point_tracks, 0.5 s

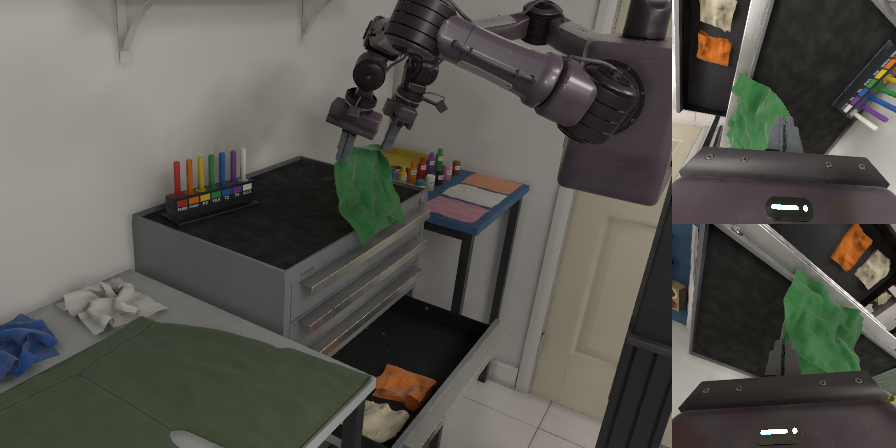R 129 -200 1565, -37 83 43, 8 49 -87, 2. L 15 -156 1394, -27 78 56, -92 -39 10, 2. Base. Camera 1545, 7 -92 -39
0: (404.9, 101.7, 1.514)
1: (384.8, 142.9, 1.575)
2: (386.1, 146.2, 1.556)
10: (356.8, 107.6, 1.326)
11: (337.0, 152.6, 1.395)
12: (345.8, 156.2, 1.393)
base: (0.000, 0.000, 0.000)

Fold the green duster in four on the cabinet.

0: (404.2, 102.2, 1.515)
1: (384.1, 143.5, 1.575)
2: (385.3, 146.4, 1.558)
10: (356.1, 108.0, 1.328)
11: (336.6, 153.0, 1.396)
12: (344.8, 156.4, 1.394)
